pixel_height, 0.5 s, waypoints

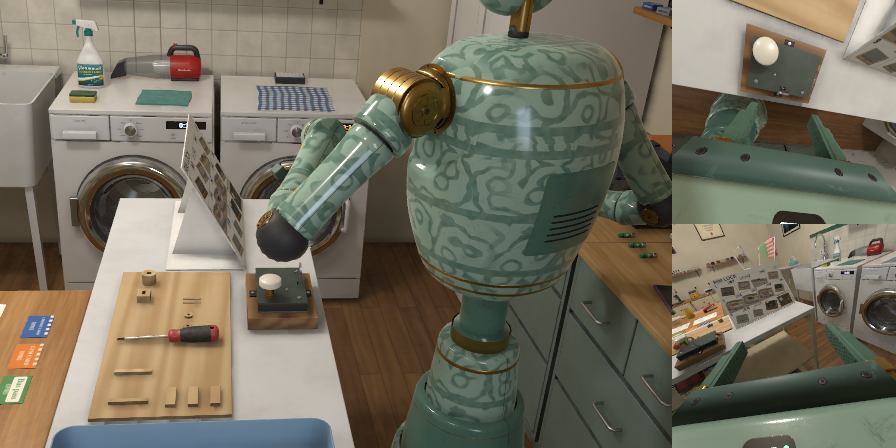R 376 714 1834, -93 14 35, 35 1 94, 110. L -17 697 1520, -11 98 14, -14 -16 98, 70. Base. Camera 910, 3 41 91, 100 -6 0

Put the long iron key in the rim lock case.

done
